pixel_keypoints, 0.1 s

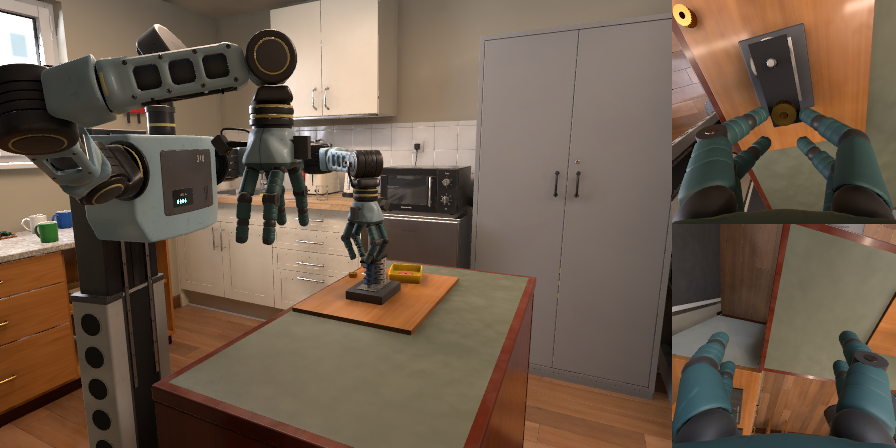R -85 1 622, 1 98 18, 27 -17 95, 112, tips 19 -66 131, 19 66 131, -19 66 131, -19 -66 131. L 71 75 1083, 1 98 18, 74 11 -67, 31, tips 18 23 131, 19 -24 131, -19 -23 131, -19 23 131. Base. Camera 1253, -1 -98 -18

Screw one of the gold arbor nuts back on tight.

R436371500 L532472495541544508523543482t500500500i500500500m500500500r500500500 B500500500
